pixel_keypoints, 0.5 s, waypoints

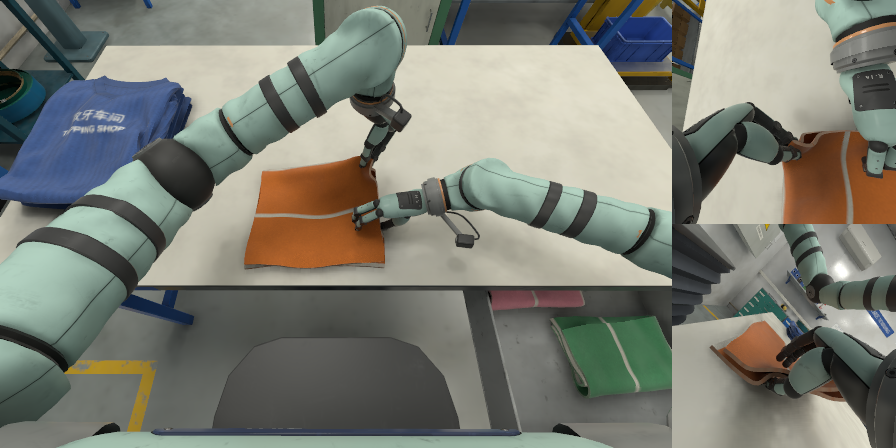R 61 5 529, -50 41 76, -86 -19 -47, 26, tips 12 20 104, 18 59 105, 4 59 105. L 59 -118 511, -31 68 66, -63 37 -68, 1, tips 14 -27 106, 20 -41 105, 7 -41 107. Base. Head 0 53. Camera 1298, 0 -45 -89

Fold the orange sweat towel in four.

R578467487542515492520507487t500499500i500500500m500500500 L560306500528403504533401497t500475491i496510495m497508495 B500500500
